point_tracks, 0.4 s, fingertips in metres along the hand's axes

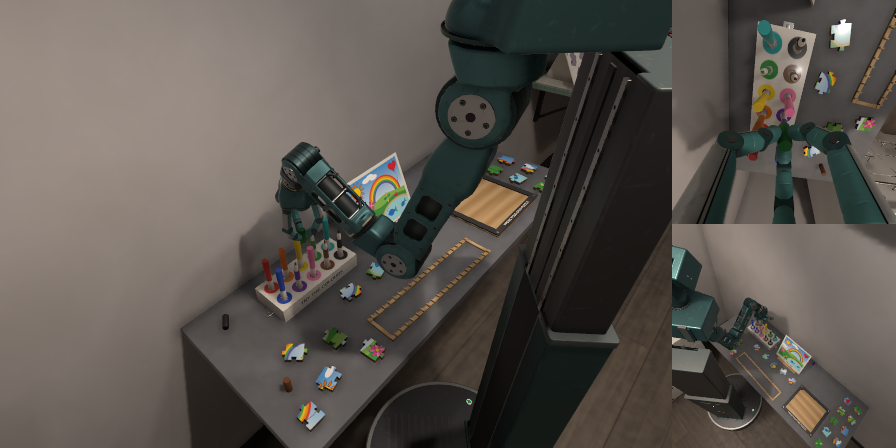R -83 19 1033, 6 77 63, 43 55 -71, 11, tips 0 -12 151, 12 7 152, -12 7 152. Base. Camera 873, -7 -77 -64
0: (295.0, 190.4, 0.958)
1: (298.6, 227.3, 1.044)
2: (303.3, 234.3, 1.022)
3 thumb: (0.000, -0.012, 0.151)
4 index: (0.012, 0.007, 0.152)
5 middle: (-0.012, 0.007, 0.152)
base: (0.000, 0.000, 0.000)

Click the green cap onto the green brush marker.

0: (302.5, 177.7, 1.025)
1: (306.1, 214.5, 1.107)
2: (309.1, 218.6, 1.093)
3 thumb: (0.000, 0.001, 0.144)
4 index: (-0.008, -0.003, 0.139)
5 middle: (0.007, -0.004, 0.139)
